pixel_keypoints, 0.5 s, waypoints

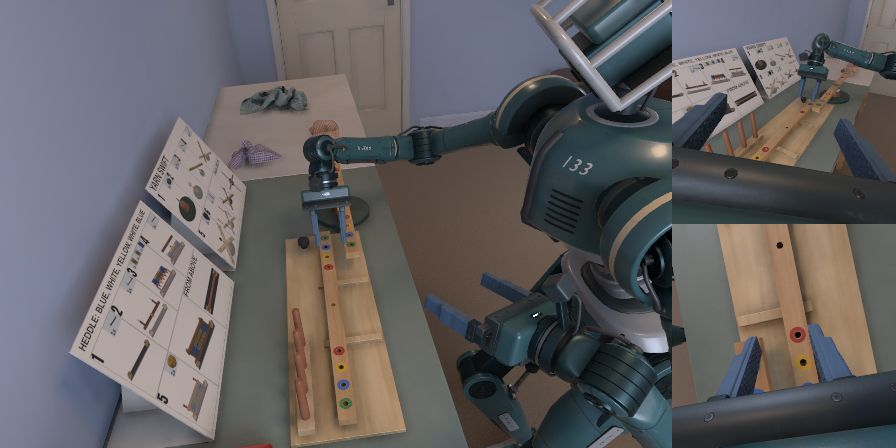R -12 35 1138, 12 99 12, -99 12 -4, 49. L 177 95 678, -60 -35 72, 79 -18 58, 110. Base. Camera 786, -8 -82 -57

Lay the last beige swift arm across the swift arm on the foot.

R488507457508582458478588458 L703667500 B500500500
